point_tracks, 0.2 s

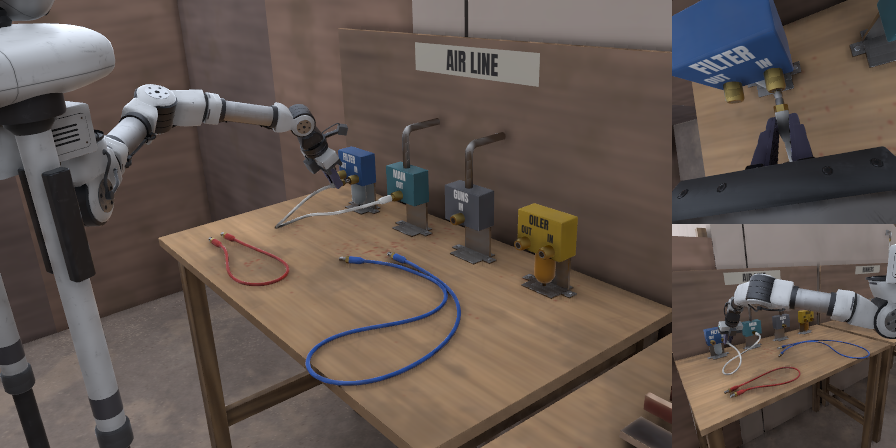R -1 -114 1803, 39 64 66, 56 40 -73, 14. Camera 680, -8 -92 -37
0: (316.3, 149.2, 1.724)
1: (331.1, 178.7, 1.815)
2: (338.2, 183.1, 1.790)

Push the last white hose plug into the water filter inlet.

0: (319.6, 148.3, 1.729)
1: (335.6, 178.7, 1.815)
2: (339.8, 181.3, 1.801)
